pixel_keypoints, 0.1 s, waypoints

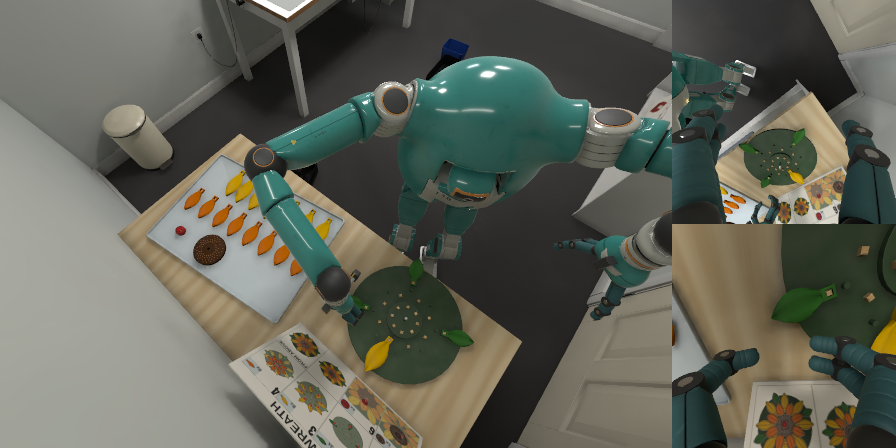R 6 226 854, 5 43 90, 77 56 -31, 49, tips 0 -34 131, 12 33 132, -12 33 131. L 507 112 642, 6 42 90, 13 89 -43, 126, tips 0 75 145, 12 -74 147, -12 -74 147. Base. Camera 1711, -5 -43 -90

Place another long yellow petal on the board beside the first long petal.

R474559548469568542489593540t500501499i500499499m500500500 L787551500758632500726530500 B500500500
